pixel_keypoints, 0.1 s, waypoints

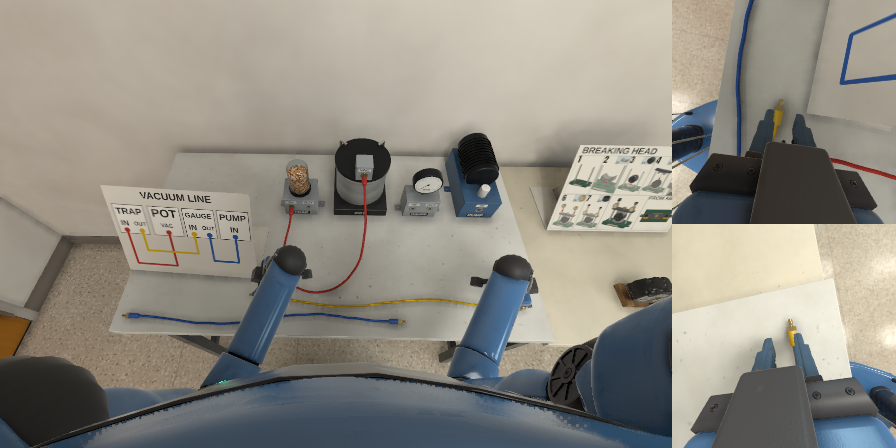R 504 204 852, 50 44 75, -3 87 -49, 29. L -216 178 865, -50 41 76, 3 -87 49, 29. Base. Camera 897, 0 -51 -86

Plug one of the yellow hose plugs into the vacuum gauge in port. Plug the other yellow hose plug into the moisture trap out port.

R677600521677606517681628522 L437583527424590521422610526 B500500500
